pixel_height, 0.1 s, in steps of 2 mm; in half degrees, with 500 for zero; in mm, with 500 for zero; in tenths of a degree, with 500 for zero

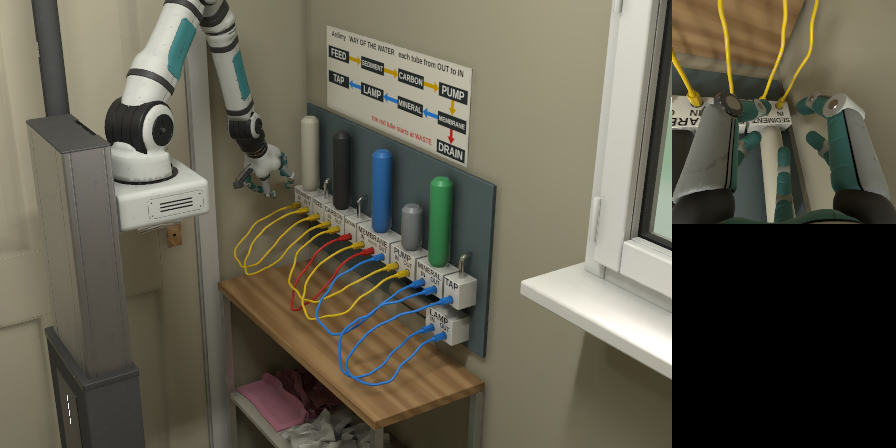R -173 856 2386, 23 80 55, 0 -57 82, 60, tips 0 -38 147, 36 -12 147, 22 31 146, -23 31 147, -37 -12 147. Base. Camera 1956, 0 38 93, 100 1 0

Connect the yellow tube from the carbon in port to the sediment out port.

R272180553492479489499t500499501i500500500m500500500r500500501l500500500 B500500500
